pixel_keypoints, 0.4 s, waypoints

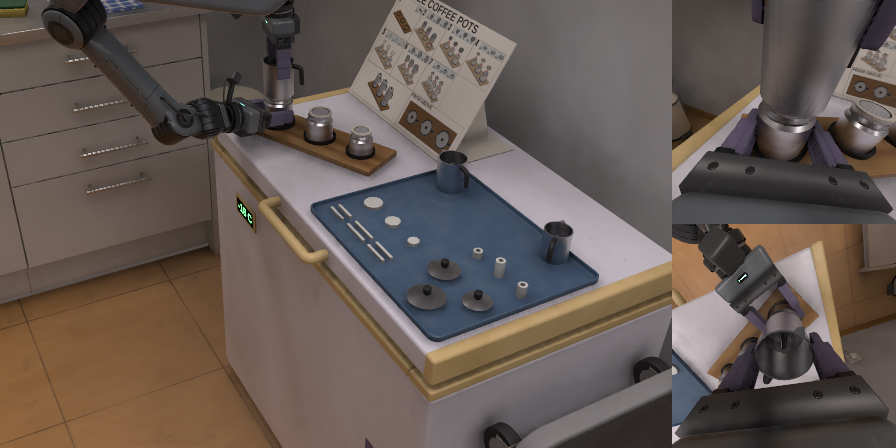R -128 -352 1905, -2 82 57, -32 -55 77, 69. L -136 -261 1966, 69 -19 70, 70 43 -58, 66. Base. Camera 951, 3 -82 -57

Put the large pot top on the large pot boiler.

R441191503446278505438257500 L401338500452339502429322499
